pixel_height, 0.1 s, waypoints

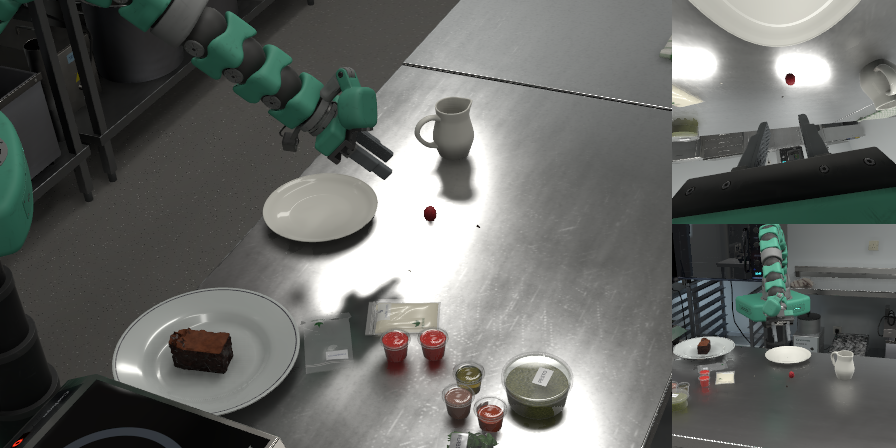R -16 1007 1512, 72 70 -6, 8 0 100, 40. Camera 1140, -6 60 80, 100 9 0

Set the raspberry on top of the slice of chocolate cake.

R410185069499506489500
